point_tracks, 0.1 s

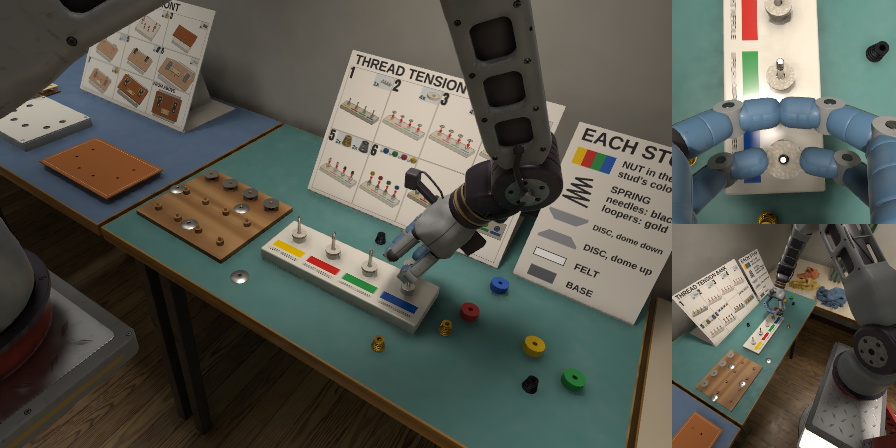R 102 51 730, -46 46 76, 55 -52 66, 0, tips 18 -8 130, 18 4 131, -18 18 130, -18 -19 131. Base. Camera 575, 6 -78 -62
0: (450.1, 220.0, 0.640)
1: (397.2, 259.6, 0.724)
2: (403.0, 252.3, 0.737)
3: (0.018, -0.008, 0.130)
4: (0.018, 0.004, 0.131)
5: (-0.018, 0.018, 0.130)
6: (-0.018, -0.019, 0.131)
base: (0.000, 0.000, 0.000)

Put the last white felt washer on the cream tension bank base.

0: (448.8, 224.5, 0.645)
1: (396.4, 263.4, 0.729)
2: (402.3, 256.0, 0.742)
3: (0.018, -0.005, 0.129)
4: (0.018, -0.001, 0.128)
5: (-0.018, 0.012, 0.128)
6: (-0.018, -0.013, 0.129)
